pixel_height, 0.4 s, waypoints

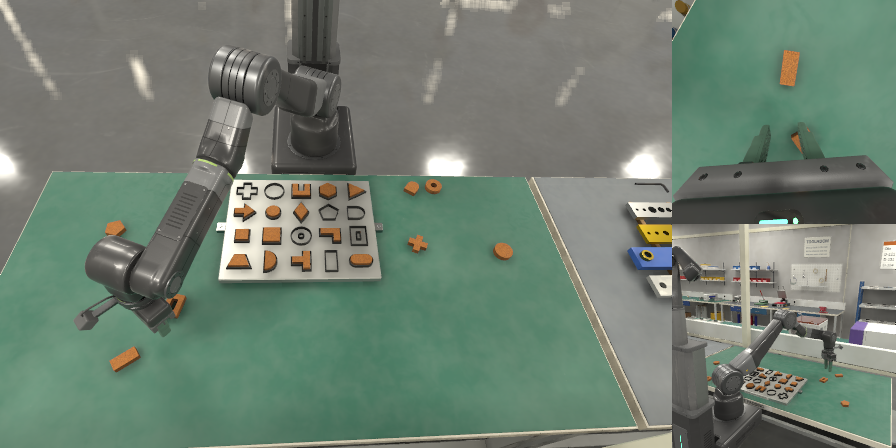R -307 787 311, -3 100 -3, -78 0 63, 39. Base. Camera 853, 6 80 59, 100 -7 0

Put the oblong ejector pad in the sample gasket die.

R114350059497527502500
